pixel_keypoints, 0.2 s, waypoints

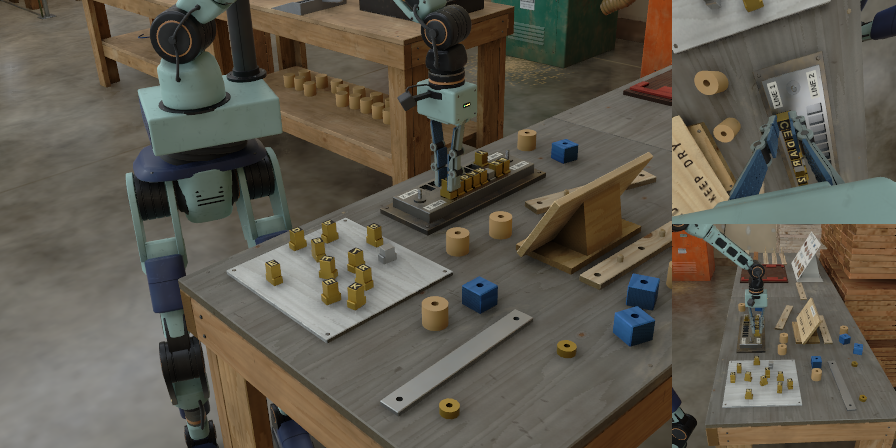R 209 -88 1485, 7 88 47, -63 -32 71, 19. Base. Camera 704, -7 -88 -47

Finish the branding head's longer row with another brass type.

R609342502616435504604428500 B500500500
